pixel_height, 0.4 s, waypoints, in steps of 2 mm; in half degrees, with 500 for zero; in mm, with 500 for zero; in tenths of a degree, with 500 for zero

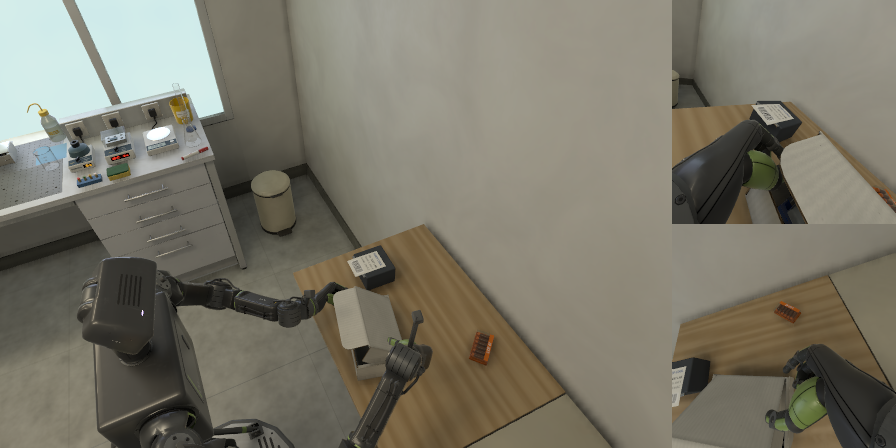R 124 1055 579, -36 66 66, 87 49 -1, 40, tips 15 9 125, 15 84 125, 6 44 74, -10 40 66, -21 39 59. L -7 1150 789, 90 42 -8, -8 0 -100, 0, tips 17 -39 124, 18 -52 125, 7 -45 63, -10 -43 56, -22 -42 51. Base. Camera 2106, -4 71 70, 100 5 0

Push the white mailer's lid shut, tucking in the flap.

R391332517498504509499t500500500i500500500m500500499l500500500 L353300477500501501500t503478491i503521489m500500500r499500500l500500500 B500500500
